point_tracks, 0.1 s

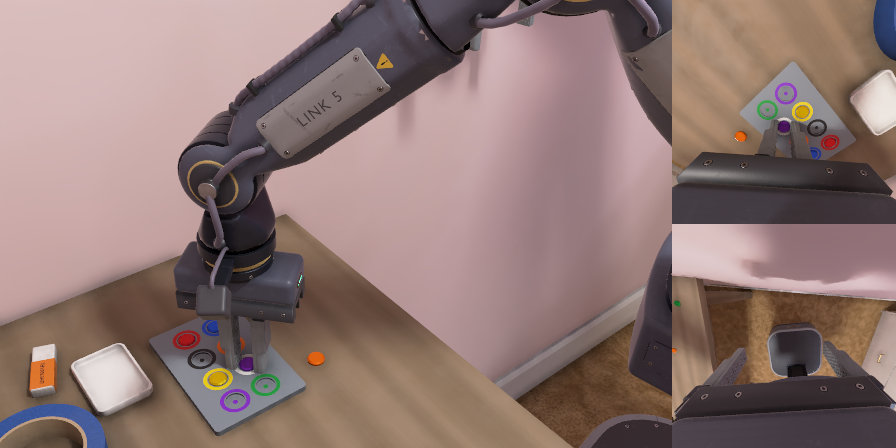R 204 -246 902, 0 82 57, 69 -41 60, 110. L -89 132 724, -1 82 57, -98 -11 15, 17. Camera 1299, 1 -82 -57
0: (512.7, -76.2, 0.834)
1: (468.5, 39.2, 0.863)
2: (526.8, 13.4, 0.941)
10: (237.8, 259.8, 0.656)
11: (228.4, 352.5, 0.727)
12: (264.1, 357.7, 0.722)

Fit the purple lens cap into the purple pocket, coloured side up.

0: (512.8, -76.2, 0.834)
1: (468.4, 39.1, 0.863)
2: (526.8, 13.5, 0.941)
10: (238.4, 257.3, 0.654)
11: (231.9, 350.9, 0.725)
12: (261.8, 355.2, 0.720)
